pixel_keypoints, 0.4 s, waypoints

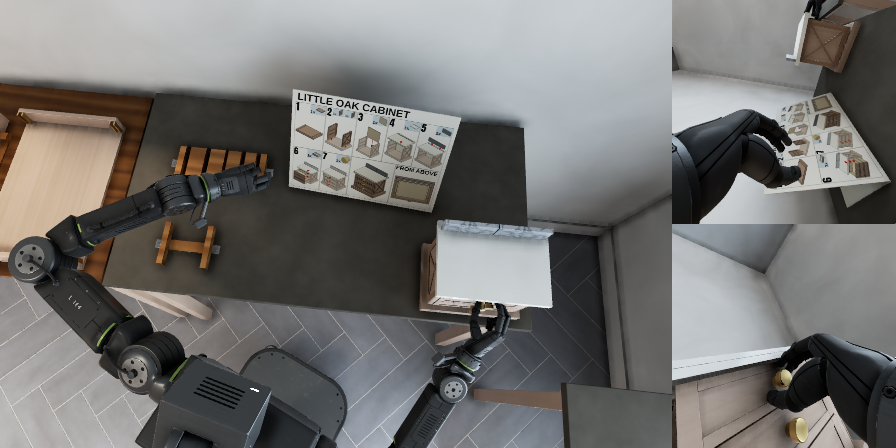R 350 188 1037, 10 -94 33, 79 -13 -61, 30, tips 12 19 105, 20 64 106, 5 59 105, -8 34 53, -19 33 49. L -184 -108 1062, 34 -34 88, -93 1 36, 28, tips 13 -19 104, 20 -59 105, 5 -60 106, -8 -34 55, -18 -33 50. Base. Camera 2087, 1 -33 -94

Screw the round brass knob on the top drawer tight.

R655703471635626484653619490t500500500i500495500m500500500r500500502l500500500 L394452500412431501433430498t500501500m500499500r500499500l501500499 B500500500
